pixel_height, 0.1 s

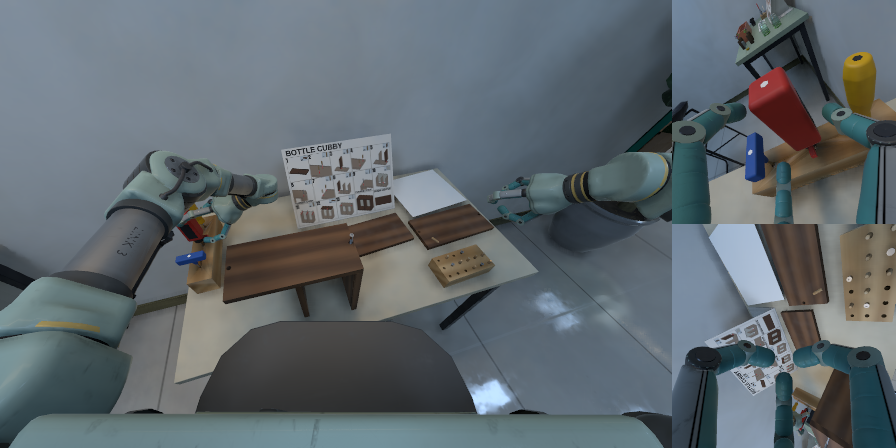R 421 409 430, -35 76 55, -54 32 -78, 22, tips 0 -19 133, 16 9 132, -16 9 133. L -420 510 440, -89 37 -26, -28 1 96, 89, tips 0 53 146, 45 -26 147, -45 -26 147. Base. Head 0 49. Camera 688, 0 76 66, 100 0 0

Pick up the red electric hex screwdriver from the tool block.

R495201279500500500499t500500500i499500499m500500500 L189228168500500500499t500500500i500500500m500500500 B500500500
